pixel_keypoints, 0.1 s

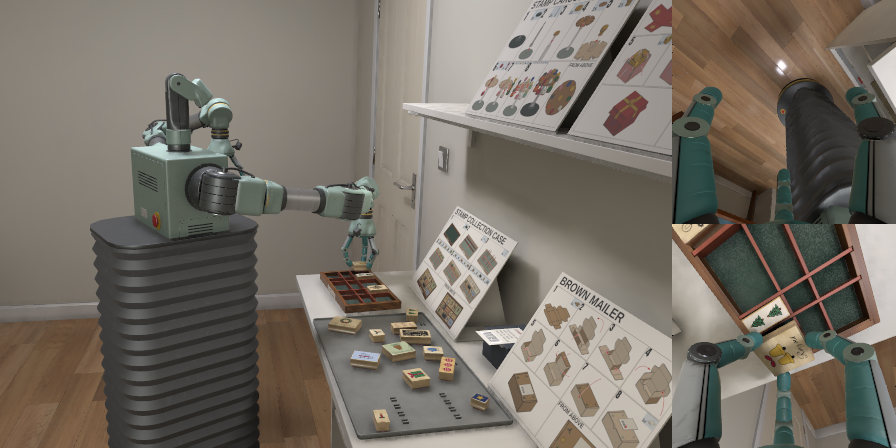R 82 126 2012, -5 99 16, -71 -14 69, 56, tips 0 -36 146, 31 18 146, -32 18 147. L -397 -148 2114, -1 97 25, 100 3 -7, 142, tips 0 82 147, 71 -41 147, -71 -41 147. Base. Camera 1507, 2 -97 -25

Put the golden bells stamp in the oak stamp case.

R526505501530561503517556498t500506499i497498499m506493498 L384384500 B500500500
